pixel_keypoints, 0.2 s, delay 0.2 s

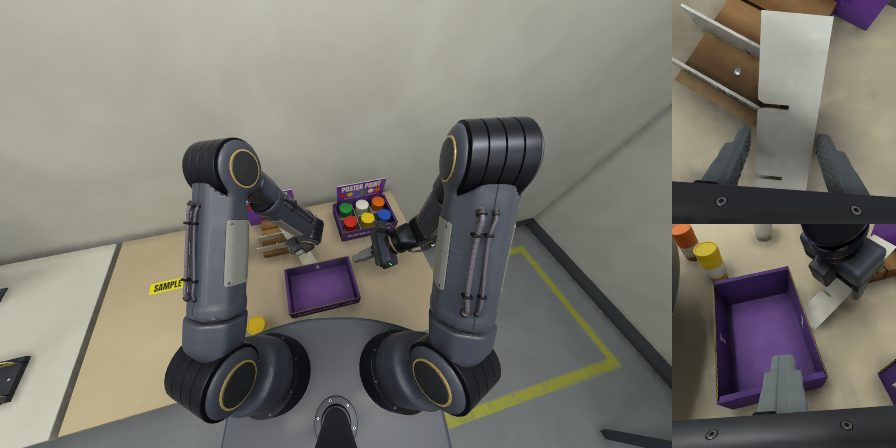R 66 107 697, -75 42 52, -6 -82 57, 0. L -142 78 843, -32 26 91, 77 -49 41, 60. Base. Head -1 55. Camera 787, 0 -57 -82

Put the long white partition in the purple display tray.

R553528500 L467520501469522498454537503 B500500500
